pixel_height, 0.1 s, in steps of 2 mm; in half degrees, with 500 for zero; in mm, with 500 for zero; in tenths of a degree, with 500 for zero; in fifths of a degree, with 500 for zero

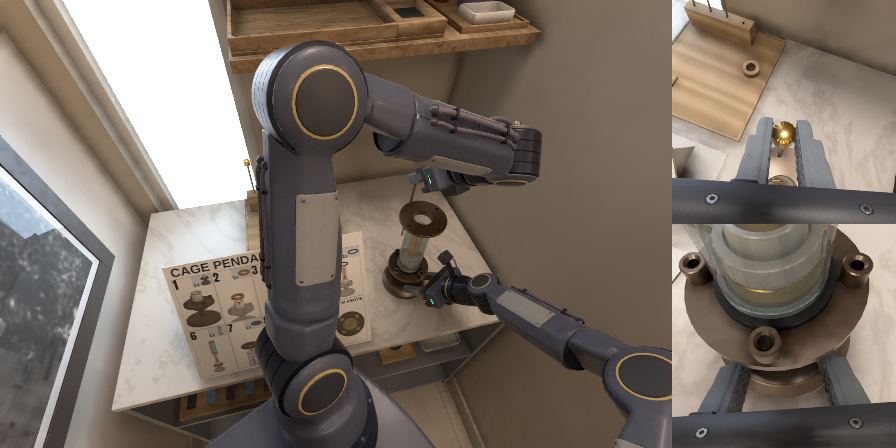R 220 774 438, -48 70 52, 73 0 68, 50. L 171 438 497, -35 71 62, 87 0 49, 17. Base. Head 54 50. Camera 1541, 0 77 64, 100 0 0

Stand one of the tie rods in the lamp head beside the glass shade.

R414283380499500499499 L415185537500500500498 B500500500 E499500
